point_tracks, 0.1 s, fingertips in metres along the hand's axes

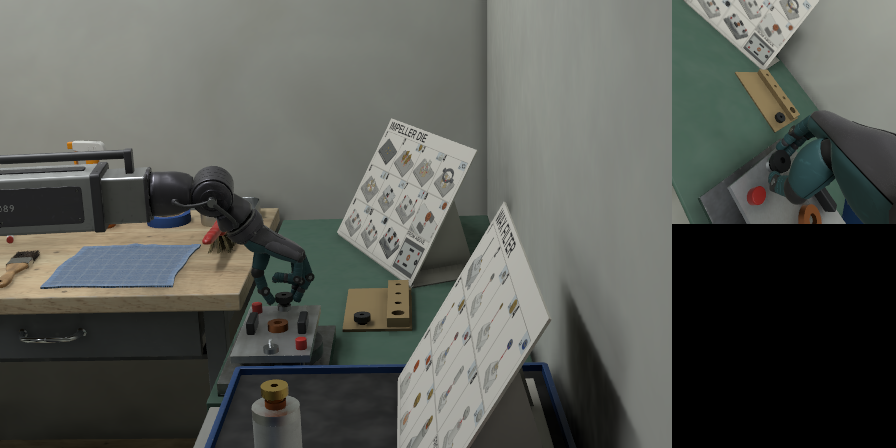R -91 123 1673, 4 96 26, 95 -12 30, 30, tips 15 25 122, 23 70 123, 7 70 123, -8 31 77, -18 32 69. Base. Camera 1573, -4 -96 -28
0: (278.2, 227.2, 1.642)
1: (268.2, 296.2, 1.666)
2: (296.0, 292.0, 1.681)
3 thumb: (0.015, 0.025, 0.122)
4 index: (0.023, 0.070, 0.123)
5 middle: (0.007, 0.070, 0.123)
6 ring: (-0.008, 0.031, 0.077)
7 little: (-0.018, 0.032, 0.069)
base: (0.000, 0.000, 0.000)

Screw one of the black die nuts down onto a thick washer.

0: (277.9, 227.3, 1.640)
1: (272.3, 298.1, 1.655)
2: (293.1, 289.8, 1.690)
3 thumb: (0.015, 0.026, 0.122)
4 index: (0.023, 0.071, 0.123)
7 little: (-0.018, 0.032, 0.071)
